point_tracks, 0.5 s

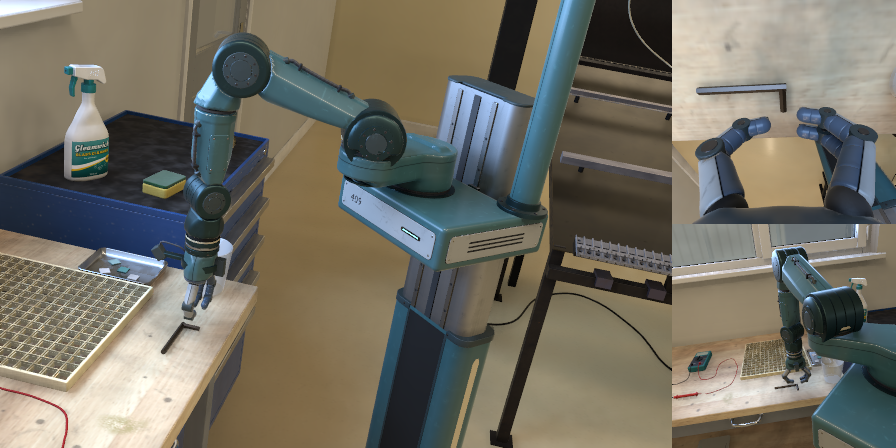R -252 159 1353, -16 91 39, 16 -36 92, 23, tips 0 -20 109, 10 18 109, -10 18 109. Camera 738, 15 -91 -38
0: (200.5, 251.7, 1.307)
1: (190.5, 317.2, 1.333)
2: (198.6, 305.8, 1.373)
3: (0.000, -0.020, 0.109)
4: (0.010, 0.018, 0.109)
5: (-0.010, 0.018, 0.109)

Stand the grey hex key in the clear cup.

0: (198.6, 270.5, 1.322)
1: (188.6, 334.9, 1.348)
2: (196.8, 323.1, 1.388)
3: (0.000, -0.020, 0.108)
